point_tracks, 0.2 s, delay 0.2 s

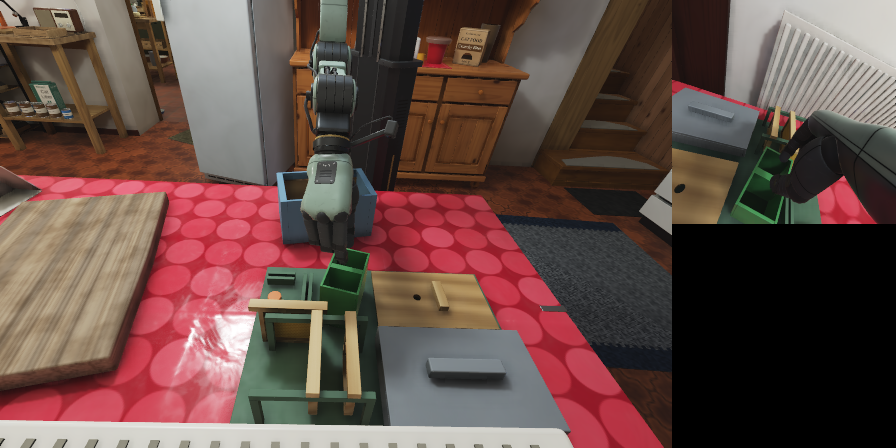R 17 42 555, 15 82 56, -26 57 -77, 12, tips 19 34 149, 20 78 150, 8 52 89, -14 48 80. Base. Camera 539, 5 -80 -60
0: (334.4, 187.6, 0.489)
1: (346.3, 240.9, 0.568)
2: (342.1, 252.1, 0.543)
3: (0.019, 0.034, 0.149)
4: (0.020, 0.078, 0.150)
5: (0.008, 0.052, 0.089)
6: (-0.014, 0.048, 0.080)
base: (0.000, 0.000, 0.000)

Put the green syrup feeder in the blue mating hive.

0: (335.0, 203.9, 0.507)
1: (346.4, 253.6, 0.586)
2: (342.4, 264.8, 0.561)
3: (0.020, 0.034, 0.149)
5: (0.007, 0.052, 0.089)
6: (-0.014, 0.048, 0.079)
